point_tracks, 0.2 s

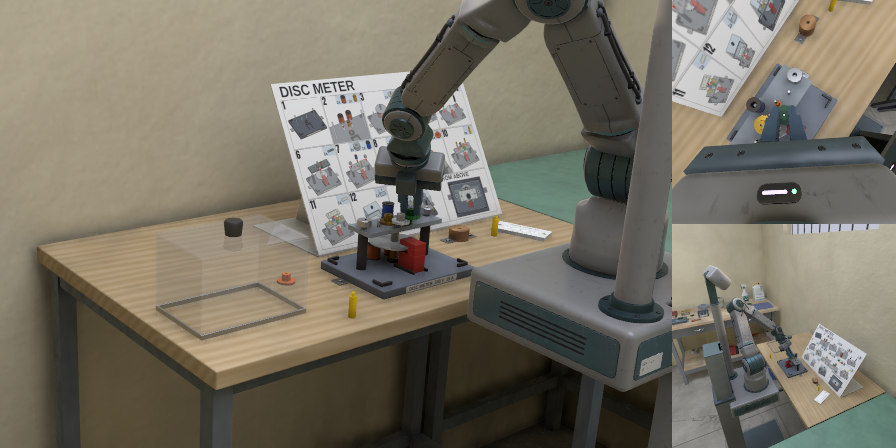R 130 -31 1753, 7 64 76, 97 13 -20, 12. Base. Camera 631, 5 -95 -31
0: (408.7, 157.4, 1.662)
1: (400.8, 204.1, 1.756)
2: (418.9, 206.4, 1.750)
base: (0.000, 0.000, 0.000)

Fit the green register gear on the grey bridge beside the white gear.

0: (408.8, 157.4, 1.662)
1: (396.5, 203.6, 1.758)
2: (423.1, 206.9, 1.749)
